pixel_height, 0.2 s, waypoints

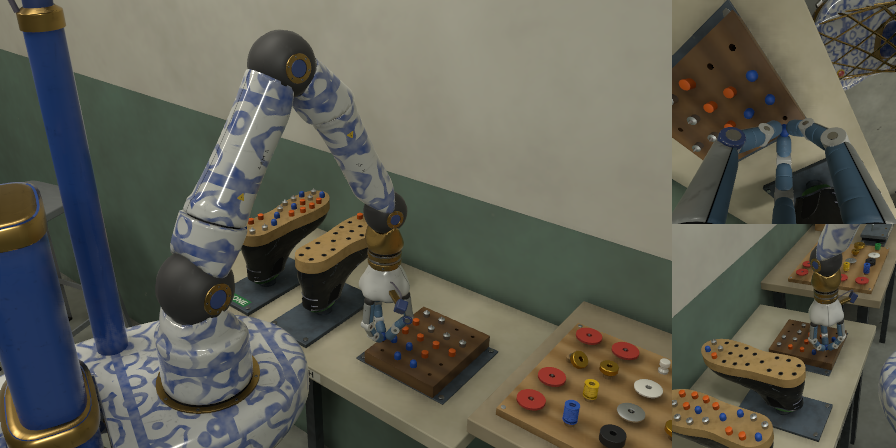R 69 790 1056, -1 100 -1, -97 0 26, 8, tips 0 -11 146, 11 6 146, -10 6 146. Base. Camera 862, -1 47 88, 100 2 0

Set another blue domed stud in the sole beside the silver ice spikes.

R382311108500500500492t500507497i489495494m510494495
